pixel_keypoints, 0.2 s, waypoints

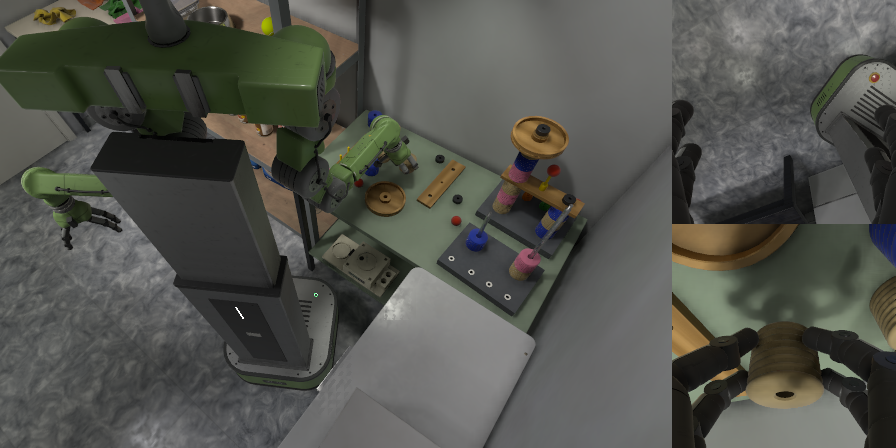R 246 -218 1464, 38 28 88, -55 -69 46, 30, tips 18 -25 145, 18 21 144, -18 34 146, -18 -34 146. L -757 29 1262, 3 54 84, 91 -36 19, 126, tips 18 74 147, 18 -74 147, -18 -74 147, -18 74 147. Base. Camera 1942, -3 -54 -84

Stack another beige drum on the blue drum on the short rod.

R566387465578416467571405465t500500500i500500500m500487497r500513497 L236480500282500500234525500 B500500501
